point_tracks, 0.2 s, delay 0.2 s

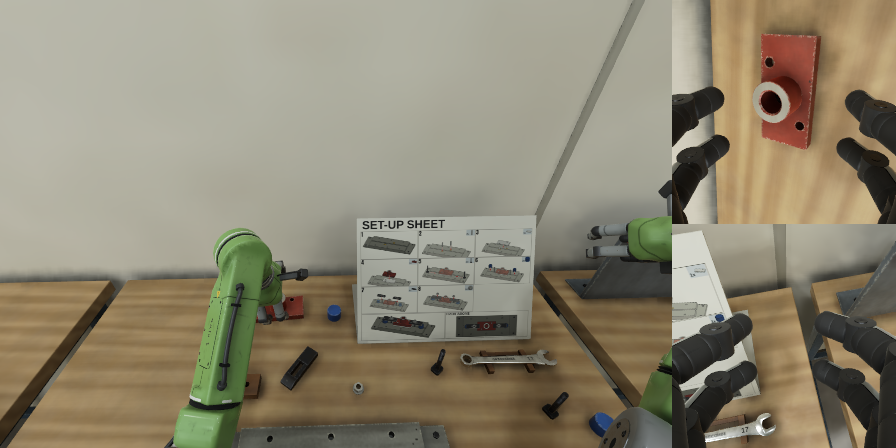R 526 43 577, 11 17 98, 99 8 -12, 39, tips 18 -28 147, 18 28 147, -18 28 147, -18 -28 147. L -140 169 710, 4 46 88, 11 88 -47, 78, tips 18 47 147, 18 -47 147, -18 -47 147, -18 47 146. Base. Camera 659, 0 -81 -58
0: (672.4, 237.9, 0.459)
1: (593.4, 244.1, 0.581)
2: (627.6, 247.0, 0.573)
3: (0.018, -0.028, 0.147)
4: (0.018, 0.028, 0.147)
5: (-0.018, 0.028, 0.147)
6: (-0.018, -0.028, 0.147)
10: (262.3, 279.8, 0.604)
11: (275.8, 316.2, 0.687)
12: (274.8, 275.1, 0.733)
13: (0.018, 0.047, 0.147)
14: (0.018, -0.047, 0.147)
15: (-0.018, -0.047, 0.147)
16: (-0.018, 0.047, 0.146)
base: (0.000, 0.000, 0.000)

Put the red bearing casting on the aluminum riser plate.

0: (671.5, 237.7, 0.460)
1: (592.7, 243.9, 0.582)
2: (627.1, 246.8, 0.574)
10: (267.5, 263.8, 0.672)
11: (275.3, 311.5, 0.720)
12: (276.3, 277.8, 0.790)
